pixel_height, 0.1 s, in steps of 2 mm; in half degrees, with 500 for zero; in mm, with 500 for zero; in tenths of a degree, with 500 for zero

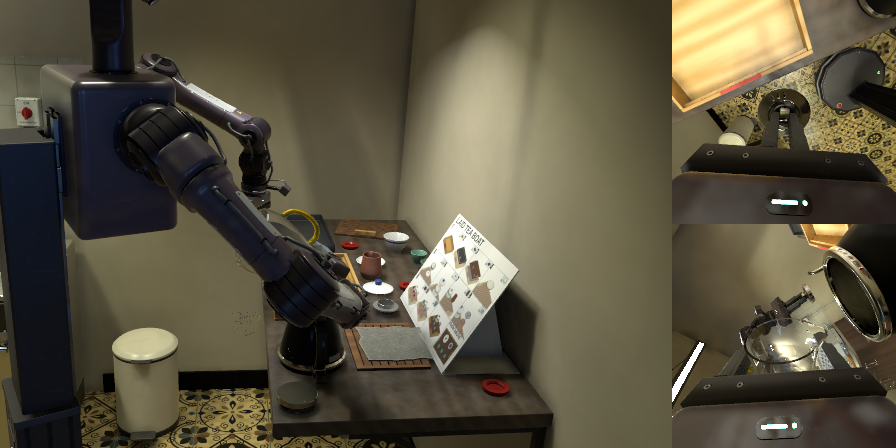R -35 546 1377, -45 -9 89, -49 86 -16, 84. L -190 589 1651, 0 100 0, -34 0 -94, 13. Base. Camera 1640, 2 31 95, 100 -6 0

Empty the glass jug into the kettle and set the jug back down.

R306262548500500501490 L252236526500500500487 B500500500
